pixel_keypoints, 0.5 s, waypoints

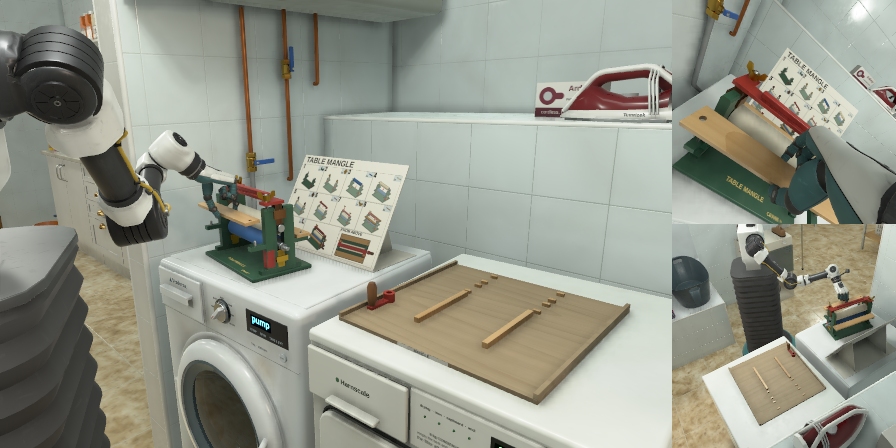R -292 -37 1305, 16 92 35, 78 -34 53, 21, tips 15 21 124, 15 71 125, 6 45 63, -10 42 56, -22 42 51. Base. Camera 1306, -2 -97 -26

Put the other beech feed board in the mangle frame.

R383435511389501514398496508t502518496i502483496m500500500r500500500l500500500 B500500500
